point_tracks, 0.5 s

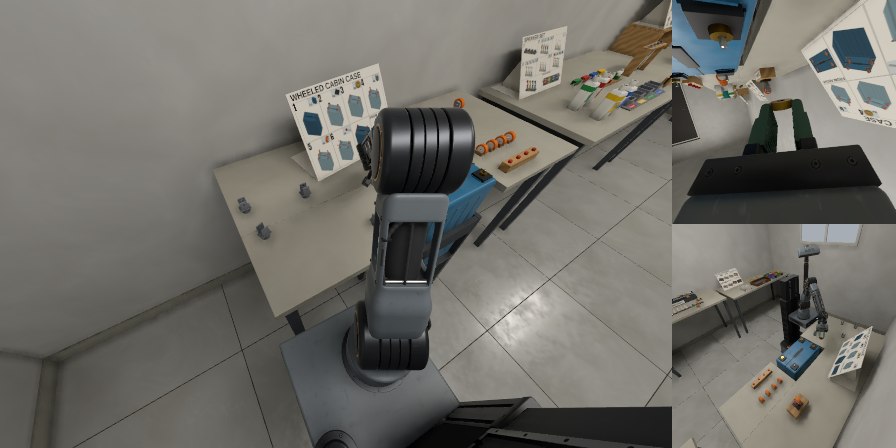R 171 -237 765, 41 -31 86, -88 -37 29, 21. Base. Head -27 52. Camera 609, 0 -62 -79
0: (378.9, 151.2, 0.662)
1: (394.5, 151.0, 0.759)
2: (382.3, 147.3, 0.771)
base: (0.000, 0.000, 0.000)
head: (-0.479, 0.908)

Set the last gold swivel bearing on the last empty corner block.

0: (412.2, 139.7, 0.698)
1: (426.2, 142.3, 0.789)
2: (420.7, 140.0, 0.797)
head: (-0.478, 0.908)
